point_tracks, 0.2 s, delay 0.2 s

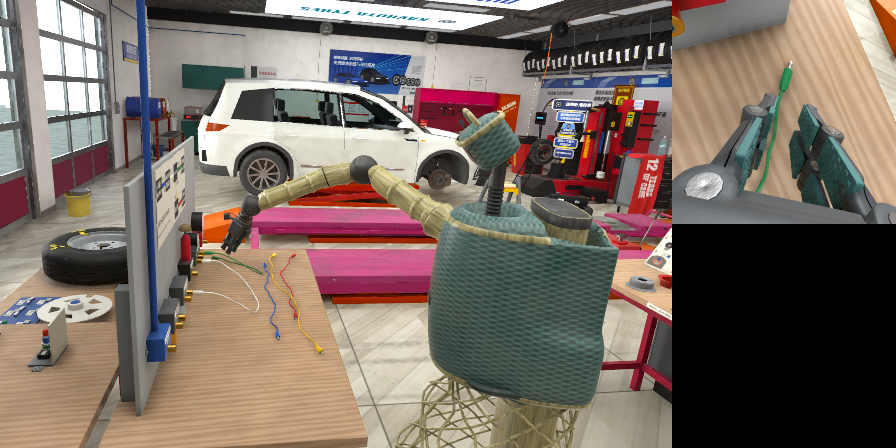R -458 99 2058, -49 75 44, 45 -21 87, 25. Base. Camera 725, 6 -96 -26
0: (239.7, 225.0, 2.006)
1: (225.2, 247.3, 2.039)
2: (231.9, 244.7, 2.078)
base: (0.000, 0.000, 0.000)

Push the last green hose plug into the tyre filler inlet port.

0: (236.3, 225.5, 2.012)
1: (221.9, 247.8, 2.046)
2: (228.7, 245.1, 2.085)
